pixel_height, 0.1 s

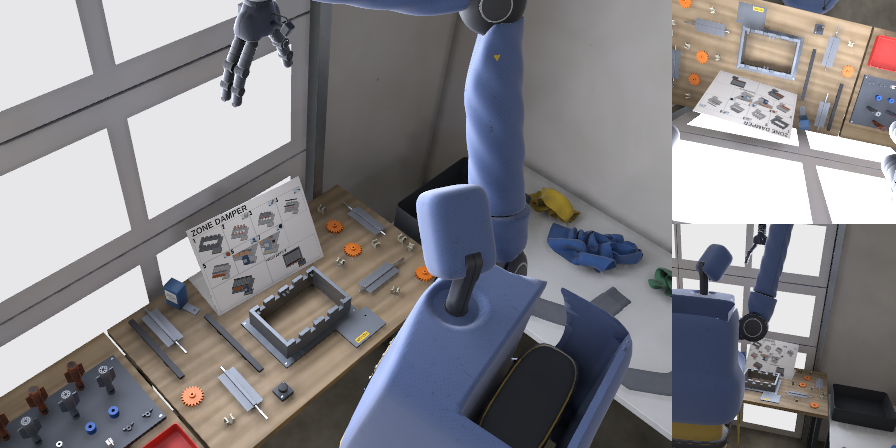R -120 826 1228, 0 100 0, -60 0 -80, 152, tips 0 -92 177, 15 90 178, -15 90 178. Base. Camera 1736, 4 72 69, 100 -5 0

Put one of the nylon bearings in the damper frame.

R259075910500500500500m500500500 B472521477
